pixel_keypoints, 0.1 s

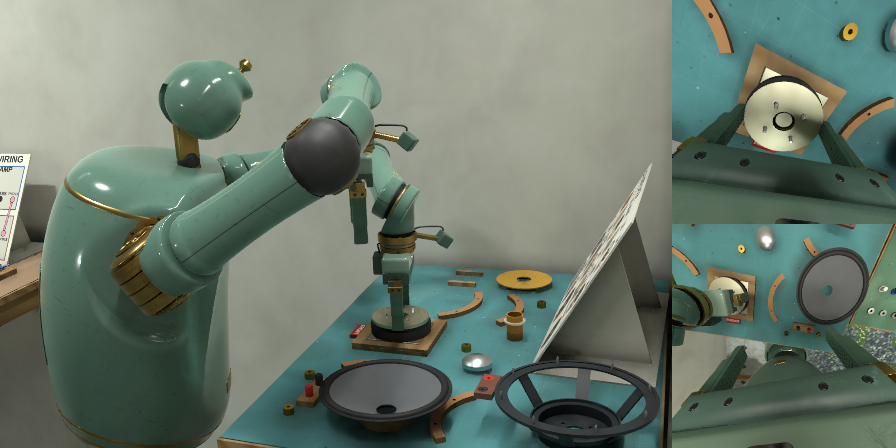R 36 2 1299, 7 96 27, 2 27 -96, 110. L 119 161 1502, 7 96 27, -17 27 -95, 102. Base. Camera 616, -7 -96 -27

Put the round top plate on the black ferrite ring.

R517389500 L560542501561653504566619498 B500500500
